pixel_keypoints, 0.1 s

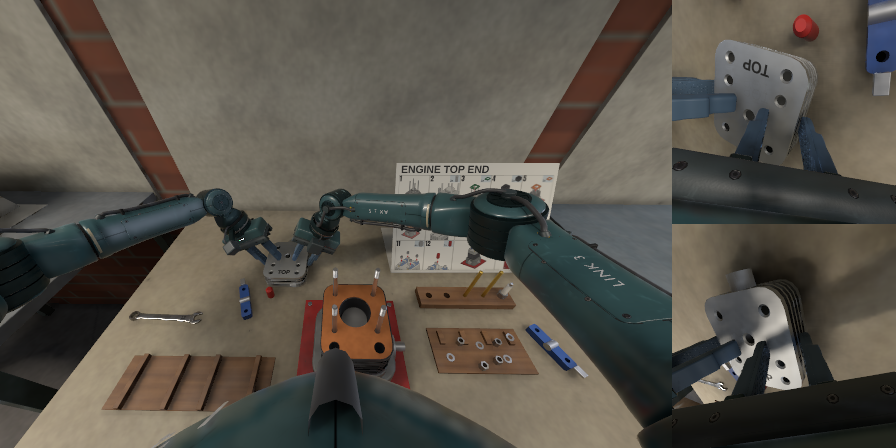R -91 95 624, -44 67 60, 90 35 28, 35. L -182 94 625, 44 68 59, -90 32 29, 35. Base. Head 0 41. Camera 527, 0 -75 -66

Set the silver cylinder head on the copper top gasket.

R481508499456545501472553497 L407506498429551496443545500 B500500500
